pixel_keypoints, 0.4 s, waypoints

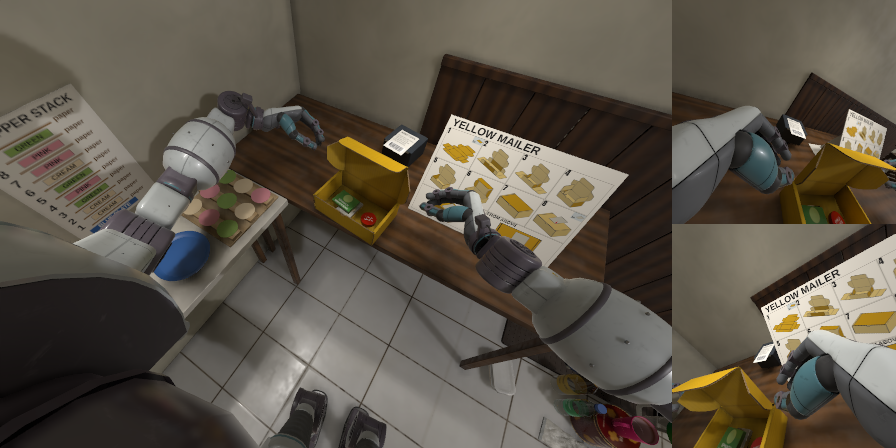R 249 -56 710, -66 -20 73, 66 -62 42, 13, tips 21 41 153, 30 74 154, 6 75 154. L -65 -258 837, 72 68 14, -56 69 -46, 13, tips 21 -41 153, 30 -75 155, 6 -75 154. Base. Camera 1521, 0 -54 -84

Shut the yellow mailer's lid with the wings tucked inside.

R638456539589455531594445531t500499500m500501500 L463327514487374514492368509t500500500i500500499
